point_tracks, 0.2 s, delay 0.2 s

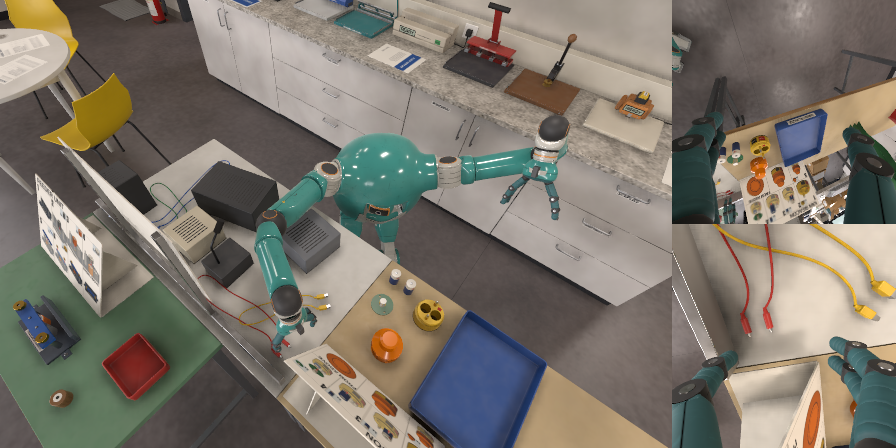R -120 321 973, -2 60 80, 73 -54 42, 101, tips 0 -61 146, 12 58 147, -12 58 147. L 593 -53 1022, -3 90 44, 62 37 -69, 126, tips 0 75 145, 12 -74 147, -12 -74 147. Base. Camera 1931, 3 -59 -81
0: (290.2, 317.7, 0.877)
1: (277.3, 347.3, 0.948)
2: (309.6, 319.1, 0.998)
3: (0.000, -0.061, 0.146)
4: (0.012, 0.058, 0.147)
5: (-0.012, 0.058, 0.147)
10: (540.1, 167.8, 0.968)
11: (553.8, 213.9, 0.971)
12: (505.0, 198.2, 1.072)
13: (0.000, 0.075, 0.145)
14: (0.012, -0.074, 0.147)
15: (-0.012, -0.074, 0.147)
base: (0.000, 0.000, 0.000)

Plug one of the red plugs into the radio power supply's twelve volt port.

0: (290.2, 317.7, 0.877)
1: (281.2, 343.9, 0.953)
2: (306.0, 322.2, 0.993)
3: (0.000, -0.049, 0.145)
4: (0.012, 0.039, 0.140)
5: (-0.012, 0.039, 0.140)
10: (540.1, 167.9, 0.968)
11: (553.8, 214.0, 0.971)
12: (504.9, 198.3, 1.072)
